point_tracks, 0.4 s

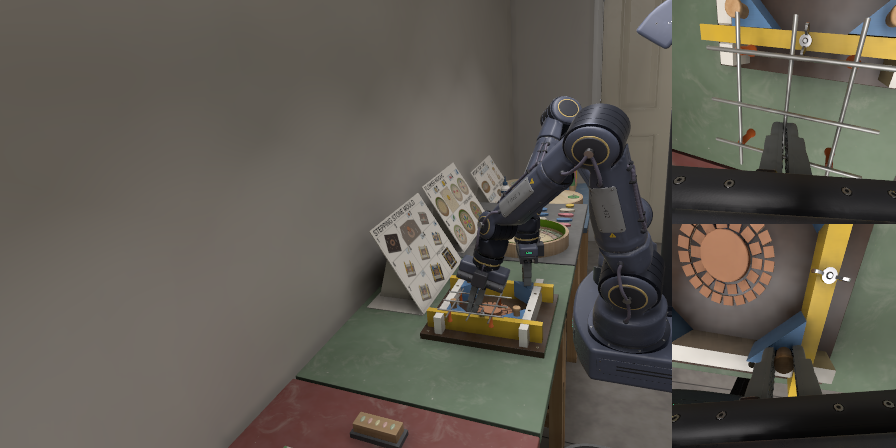R 550 161 1405, 13 94 30, 24 -33 92, 18. L 338 205 1202, -14 91 40, 87 31 -39, 3. Base. Camera 1564, -13 -94 -30
0: (525.3, 239.9, 1.368)
1: (526.7, 281.6, 1.387)
2: (525.1, 275.9, 1.422)
10: (484.7, 263.7, 1.154)
11: (476.6, 307.8, 1.197)
12: (467.6, 304.4, 1.206)
base: (0.000, 0.000, 0.000)

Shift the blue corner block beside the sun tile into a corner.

0: (525.2, 243.4, 1.372)
1: (526.2, 283.7, 1.398)
2: (525.3, 280.6, 1.417)
10: (484.6, 263.6, 1.153)
11: (476.0, 307.6, 1.198)
12: (468.0, 304.5, 1.206)
